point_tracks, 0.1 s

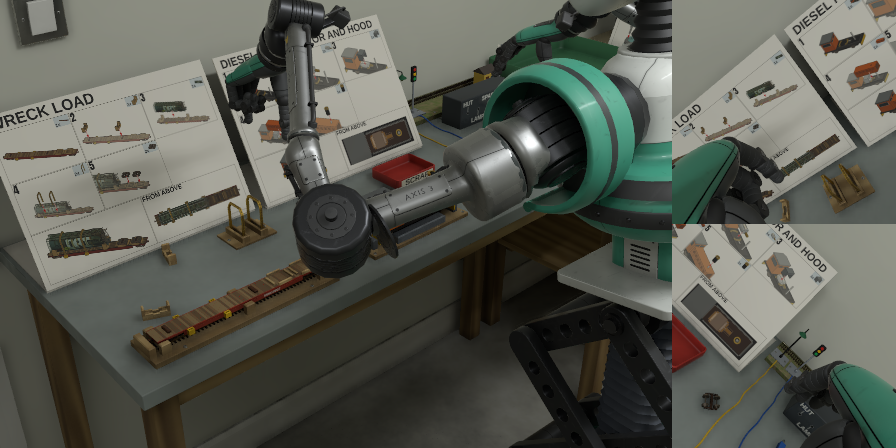R 373 -288 1701, -9 82 56, -80 -40 46, 96, tips 15 -12 123, 21 106 124, 4 106 125, -13 107 122, -28 104 102. L -111 -159 1351, 3 87 49, 69 34 -64, 55, tips 15 2 125, 15 -93 126, 6 -43 74, -10 -40 66, -22 -39 60. Base. Camera 786, -2 -87 -50
0: (535.1, 21.0, 1.634)
1: (548.5, 88.0, 1.675)
2: (496.3, 69.5, 1.728)
3: (0.015, -0.012, 0.123)
4: (0.021, 0.106, 0.124)
5: (0.004, 0.106, 0.125)
6: (-0.013, 0.107, 0.122)
7: (-0.028, 0.104, 0.102)
10: (259.6, 49.1, 1.291)
11: (280.2, 129.1, 1.327)
12: (250.1, 116.3, 1.375)
13: (0.015, 0.002, 0.125)
14: (0.015, -0.093, 0.126)
15: (0.006, -0.043, 0.074)
16: (-0.010, -0.040, 0.066)
17: (-0.022, -0.039, 0.060)
base: (0.000, 0.000, 0.000)

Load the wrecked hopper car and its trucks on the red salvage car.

0: (535.1, 21.0, 1.634)
1: (548.5, 88.0, 1.674)
2: (496.3, 69.5, 1.728)
10: (243.4, 69.8, 1.285)
11: (264.0, 147.3, 1.328)
12: (235.2, 138.2, 1.361)
13: (0.015, -0.009, 0.125)
14: (0.015, -0.083, 0.126)
17: (-0.021, -0.039, 0.060)
